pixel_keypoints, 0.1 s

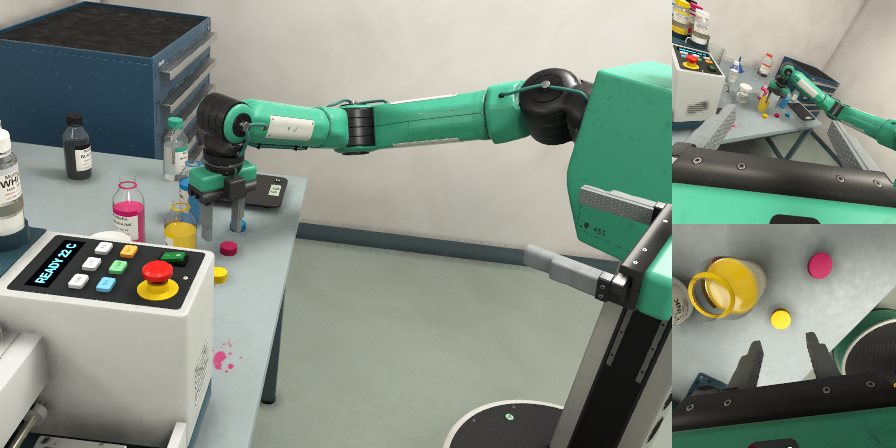R -205 9 1107, -11 88 47, 73 -25 64, 52. L 233 2 624, -74 -32 59, 66 -51 55, 110. Camera 650, 11 -88 -46

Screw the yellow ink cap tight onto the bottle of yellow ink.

R387420503 L852566500755455500696553500
